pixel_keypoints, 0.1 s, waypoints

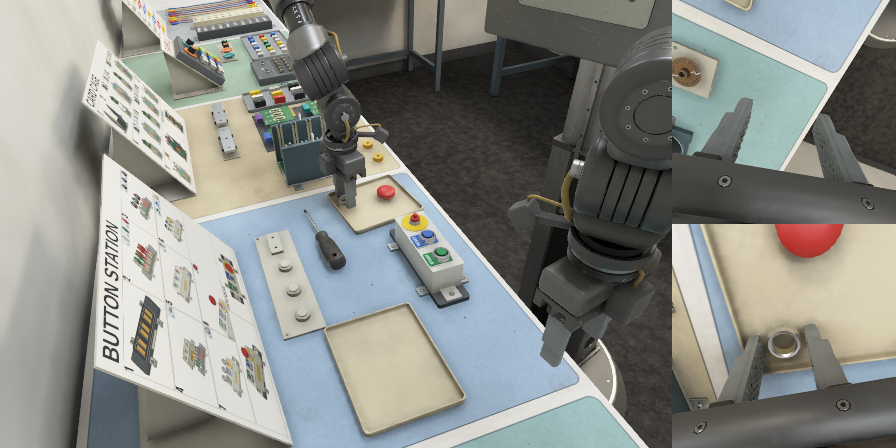R 20 -59 1034, 8 78 63, 47 53 -71, 37. L 261 127 526, 8 78 62, 87 -36 34, 56. Base. Camera 617, -8 -78 -62

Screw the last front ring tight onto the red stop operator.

R505386500504452494513465506 L764551499759648499710694500 B500500500
